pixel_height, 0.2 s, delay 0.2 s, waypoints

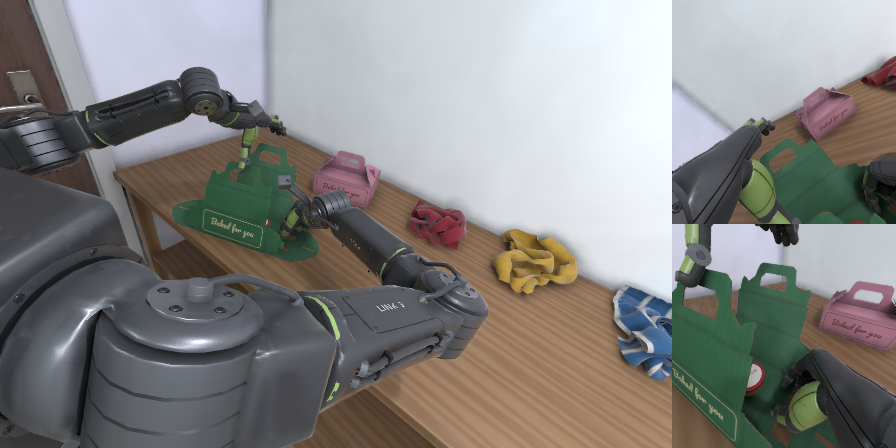R -69 524 631, -54 84 3, 11 3 99, 13, tips 15 27 125, 15 66 126, 7 43 74, -10 40 66, -22 39 60. L -128 370 725, 17 98 14, -42 20 -88, 96, tips 15 36 106, 21 -130 107, 4 -130 108, -13 -131 105, -30 -124 85. Base. Camera 540, 8 61 79, 99 -12 0

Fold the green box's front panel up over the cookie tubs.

R281232012499500499504t500500500i498507500m500500499r500500500l500500500 L265159150485500521500t500499501i500501500m500501501r500500500l500498498 B500500500
